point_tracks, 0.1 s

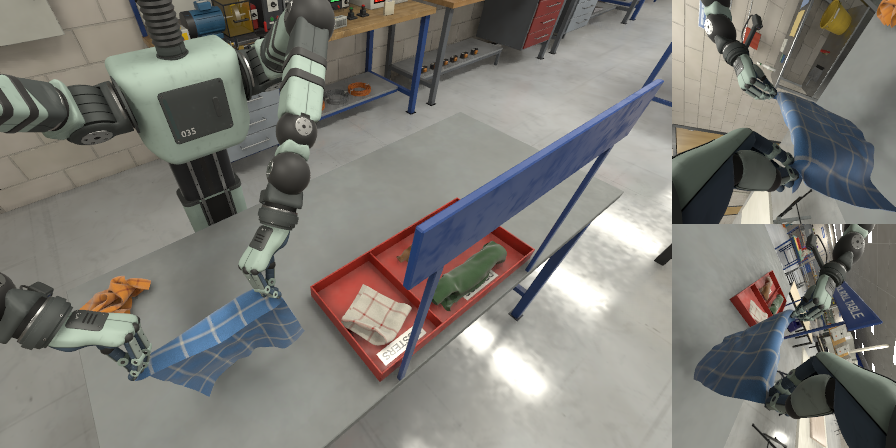R -293 203 503, 19 86 48, 94 -30 16, 0, tips 13 30 106, 18 42 105, 4 41 107, -11 38 102. L -116 113 588, 19 86 47, 65 -47 60, 0, tips 12 -37 104, 20 -46 107, 4 -33 103, -10 -38 102. Base. Camera 770, -1 -69 -72
0: (92.5, 299.9, 0.445)
1: (128.8, 363.5, 0.501)
2: (142.8, 358.6, 0.504)
3: (0.013, 0.030, 0.106)
4: (0.018, 0.042, 0.105)
5: (0.004, 0.041, 0.107)
6: (-0.011, 0.038, 0.102)
10: (246.1, 229.3, 0.532)
11: (272.2, 285.3, 0.594)
12: (263.4, 292.1, 0.582)
13: (0.012, -0.037, 0.104)
14: (0.020, -0.046, 0.107)
15: (0.004, -0.033, 0.103)
16: (-0.010, -0.038, 0.102)
base: (0.000, 0.000, 0.000)

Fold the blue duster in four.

0: (92.3, 298.6, 0.446)
1: (128.1, 362.8, 0.501)
2: (142.2, 357.9, 0.504)
3: (0.017, 0.065, 0.089)
4: (0.016, 0.022, 0.096)
5: (0.004, 0.029, 0.100)
10: (245.9, 228.5, 0.532)
11: (272.0, 284.5, 0.595)
12: (263.2, 291.3, 0.583)
13: (0.017, -0.065, 0.089)
14: (0.015, -0.024, 0.096)
15: (0.004, -0.030, 0.100)
